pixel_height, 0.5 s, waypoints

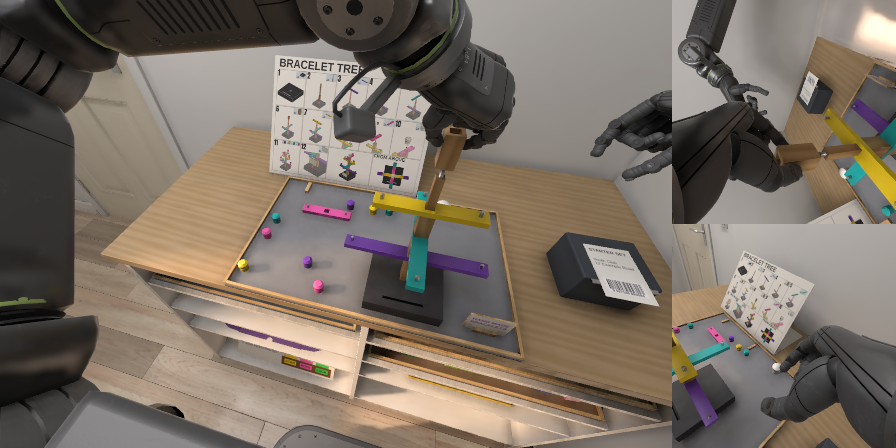R 344 196 285, -49 87 -9, -18 0 98, 21, tips 13 16 105, 12 63 105, 6 37 62, -9 34 55, -18 33 50. L 130 165 277, 14 82 55, -97 0 24, 9, tips 13 -26 104, 13 -56 105, 5 -38 53, -8 -36 47, -18 -35 43. Base. Camera 493, 0 74 67, 100 0 0

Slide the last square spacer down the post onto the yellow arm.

R616159298500500500501t500500500m500500499r500500500l500500500 L447151314500499500491t501493498i501508498m500500500r499500499l500500500 B500500500
